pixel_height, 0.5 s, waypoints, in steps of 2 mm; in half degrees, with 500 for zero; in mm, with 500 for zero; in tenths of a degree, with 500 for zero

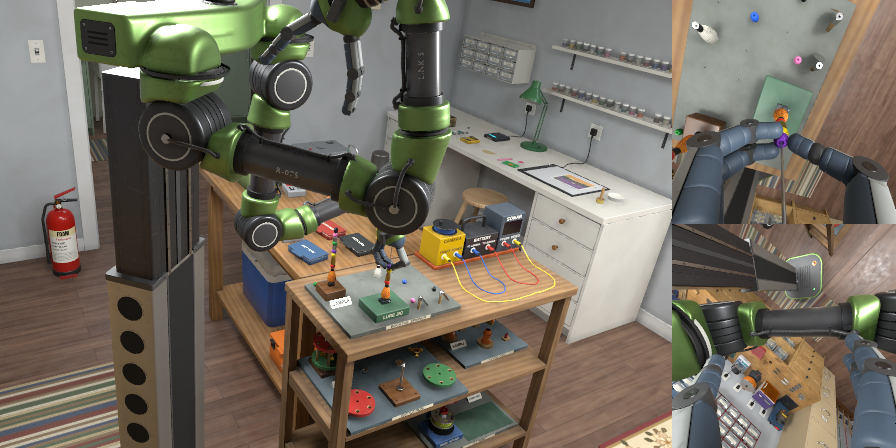R -24 207 925, -36 93 8, 89 37 -26, 126, tips 0 -75 145, 12 74 147, -12 74 147. L 226 860 1510, 10 99 6, 70 -3 -72, 5, tips 0 12 129, 12 -10 131, -12 -11 130. Base. Camera 1884, 4 44 90, 100 -8 0

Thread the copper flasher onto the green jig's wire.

R309079839500500500500t500500500 L389267512500500500516t500509500i500490500m500492500 B500500500
